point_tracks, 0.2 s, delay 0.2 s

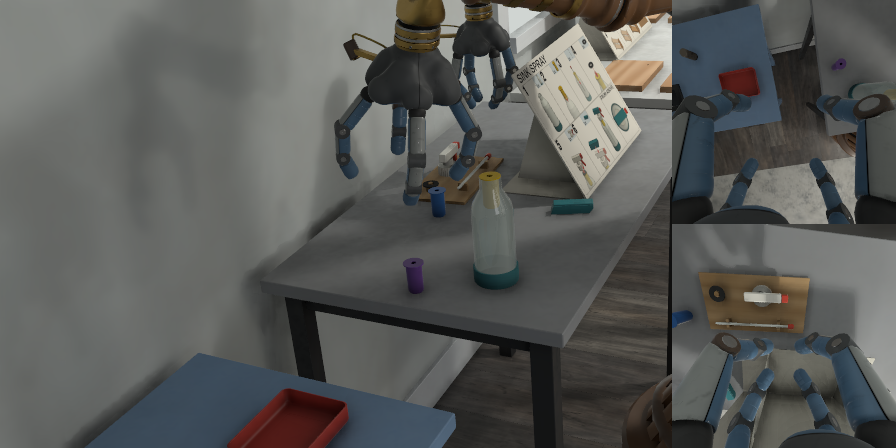R 335 -283 2076, 14 91 40, 93 -26 25, 50, tips 0 -34 179, 34 0 179, 0 35 179, -35 0 179. L 96 -79 1301, -5 86 51, -6 -51 86, 128, tips 0 74 179, 74 0 179, 0 -74 179, -73 0 179. Base. Camera 809, -13 -90 -41
0: (480.3, 44.1, 2.028)
1: (470.6, 100.2, 2.067)
2: (498.2, 93.3, 2.085)
3: (0.000, -0.034, 0.179)
4: (0.034, 0.000, 0.179)
5: (0.000, 0.035, 0.179)
6: (-0.035, 0.000, 0.179)
10: (411.1, 86.6, 1.240)
11: (397.3, 143.5, 1.364)
12: (410.1, 191.9, 1.237)
13: (0.000, 0.074, 0.179)
14: (0.074, 0.000, 0.179)
15: (0.000, -0.074, 0.179)
16: (-0.073, 0.000, 0.179)
base: (0.000, 0.000, 0.000)

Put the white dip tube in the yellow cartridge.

0: (481.4, 53.7, 2.052)
1: (471.0, 108.7, 2.094)
2: (498.9, 102.3, 2.108)
3: (0.000, -0.035, 0.179)
10: (410.9, 86.7, 1.240)
11: (397.2, 143.5, 1.364)
12: (409.9, 192.0, 1.237)
13: (0.000, 0.073, 0.179)
16: (-0.074, 0.000, 0.179)
